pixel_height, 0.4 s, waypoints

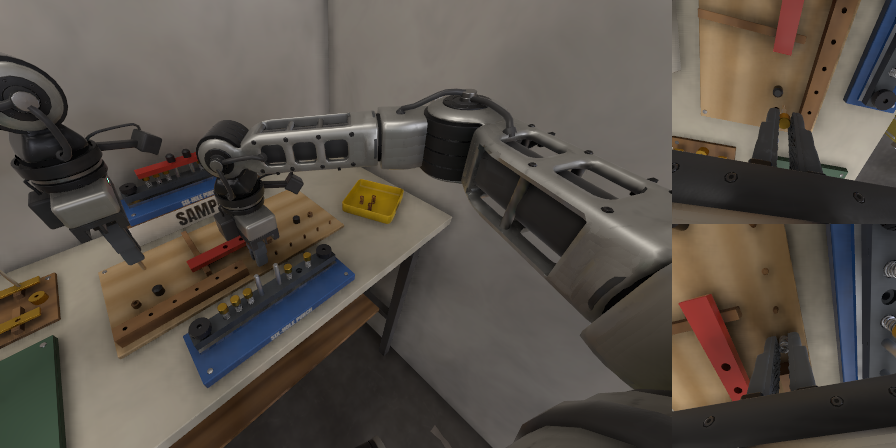R -142 366 323, 0 100 0, 65 0 -76, 10. L -291 277 253, 0 100 0, 65 0 -76, 11. Base. Camera 386, 0 67 75, 100 0 0

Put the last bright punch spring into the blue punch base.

R257253024500500500490 L130250109500500500489 B500500500
